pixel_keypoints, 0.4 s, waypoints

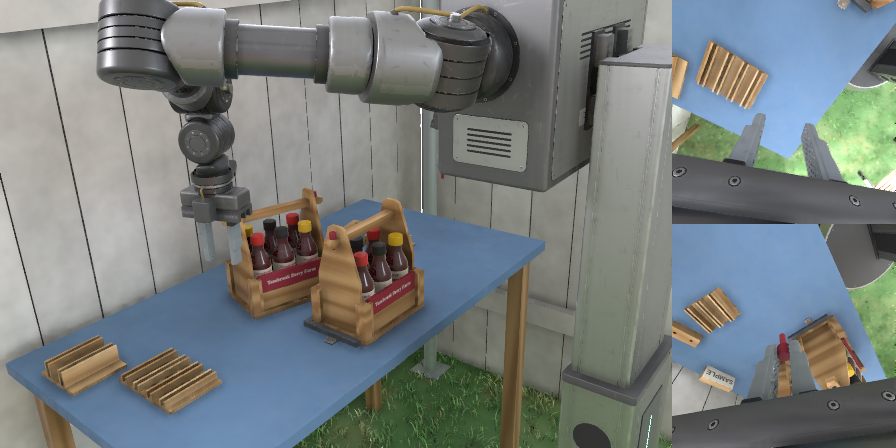R 258 -147 1569, -18 95 26, 43 32 -85, 13. L -196 53 1135, 6 93 37, 92 9 -39, 42. Base. Camera 741, -5 -93 -37

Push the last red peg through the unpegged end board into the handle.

R577337436566417428573419436 L378446501 B500500500
